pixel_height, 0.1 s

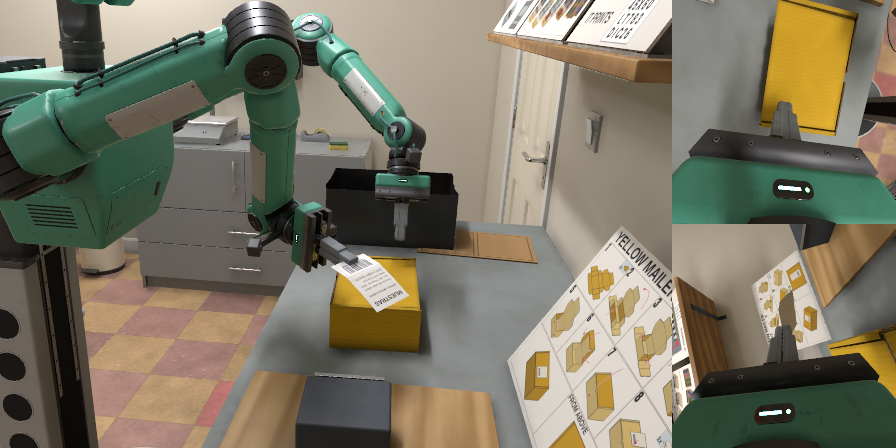R 30 381 937, 69 18 -70, -8 98 17, 0. L 141 413 1169, -5 88 -47, -100 -1 9, 0. Base. Camera 565, 1 32 95, 100 -2 0

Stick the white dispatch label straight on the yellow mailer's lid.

R348255182497482497500 L400234152 B500500500
